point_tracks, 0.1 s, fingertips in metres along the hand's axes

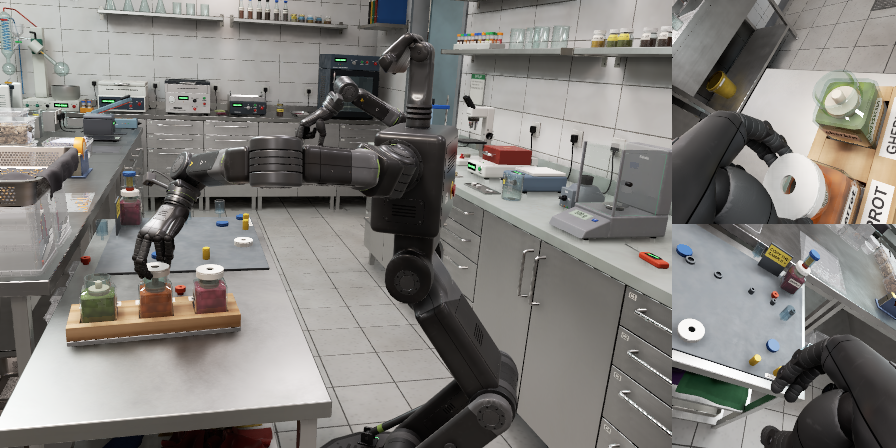R -82 -248 1963, -5 96 26, -100 -6 4, 30, tips 15 25 125, 24 69 126, 6 69 125, -10 40 66, -21 39 60. L -382 94 1273, -6 96 26, 40 -22 89, 52, tips 16 -12 125, 24 -79 125, 6 -78 125, -10 -43 56, -22 -41 51. Base. Camera 585, 5 -96 -26
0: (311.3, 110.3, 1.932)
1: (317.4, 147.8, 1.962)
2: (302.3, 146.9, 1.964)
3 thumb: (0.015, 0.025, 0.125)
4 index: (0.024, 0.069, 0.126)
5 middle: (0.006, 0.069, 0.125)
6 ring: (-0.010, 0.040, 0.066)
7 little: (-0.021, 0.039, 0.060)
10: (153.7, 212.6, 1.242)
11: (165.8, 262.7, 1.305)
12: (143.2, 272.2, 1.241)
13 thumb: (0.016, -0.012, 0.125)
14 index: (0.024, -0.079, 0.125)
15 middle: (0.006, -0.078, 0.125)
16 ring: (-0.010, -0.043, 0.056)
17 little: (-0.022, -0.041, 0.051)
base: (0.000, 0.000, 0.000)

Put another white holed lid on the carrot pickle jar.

0: (311.1, 110.3, 1.932)
1: (317.3, 147.8, 1.962)
2: (302.1, 147.0, 1.964)
3 thumb: (0.015, 0.024, 0.125)
5 middle: (0.006, 0.070, 0.125)
6 ring: (-0.010, 0.041, 0.065)
10: (153.7, 214.5, 1.243)
11: (164.1, 265.2, 1.300)
12: (146.1, 273.1, 1.249)
13 thumb: (0.016, -0.034, 0.122)
14 index: (0.023, -0.068, 0.124)
15 middle: (0.006, -0.068, 0.123)
16 ring: (-0.010, -0.044, 0.056)
17 little: (-0.021, -0.041, 0.052)
